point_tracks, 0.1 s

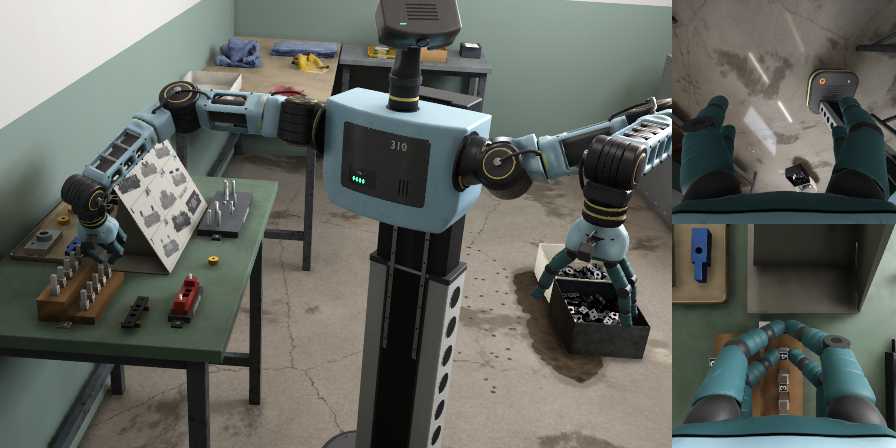R -523 66 1697, -3 58 82, 100 7 -2, 0, tips 19 -6 131, 19 8 131, -19 11 132, -19 -12 132. L 377 115 1122, -5 91 42, -84 -26 47, 112, tips 19 66 131, 19 -66 131, -19 -66 131, -19 66 131. Base. Camera 867, 5 -91 -41
0: (94.4, 221.2, 1.599)
1: (102.6, 251.2, 1.697)
2: (111.3, 251.9, 1.696)
3: (0.019, -0.006, 0.131)
4: (0.019, 0.008, 0.131)
5: (-0.019, 0.011, 0.132)
6: (-0.019, -0.012, 0.132)
10: (599.7, 226.9, 1.072)
11: (541.4, 285.4, 1.153)
12: (628.4, 312.5, 1.091)
13: (0.019, 0.066, 0.131)
14: (0.019, -0.066, 0.131)
15: (-0.019, -0.066, 0.131)
16: (-0.019, 0.066, 0.131)
base: (0.000, 0.000, 0.000)

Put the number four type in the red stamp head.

0: (94.3, 217.0, 1.594)
1: (102.5, 247.3, 1.692)
2: (111.1, 248.0, 1.692)
3: (0.019, -0.003, 0.129)
4: (0.019, 0.004, 0.128)
5: (-0.019, 0.004, 0.129)
6: (-0.019, -0.004, 0.129)
10: (599.5, 226.8, 1.072)
11: (541.3, 285.3, 1.153)
12: (628.2, 312.3, 1.091)
